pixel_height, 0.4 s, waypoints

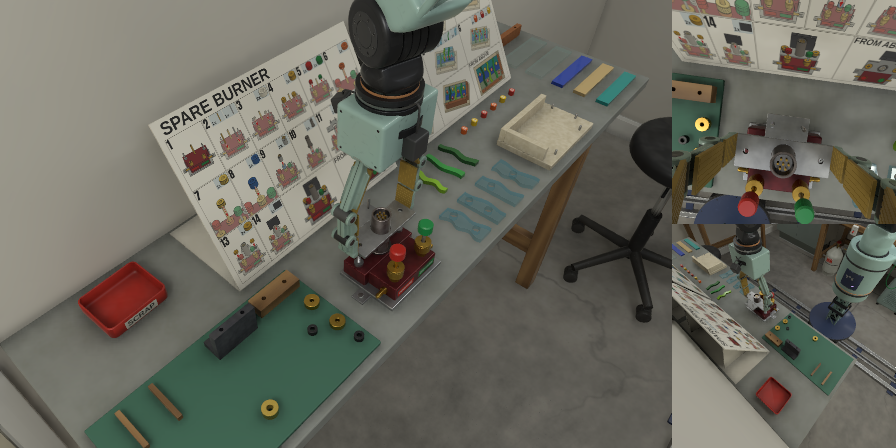R 70 659 629, 0 100 1, 67 0 74, 131. Camera 753, 0 73 69, 100 0 0

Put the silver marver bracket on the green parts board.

R369190173499500500490
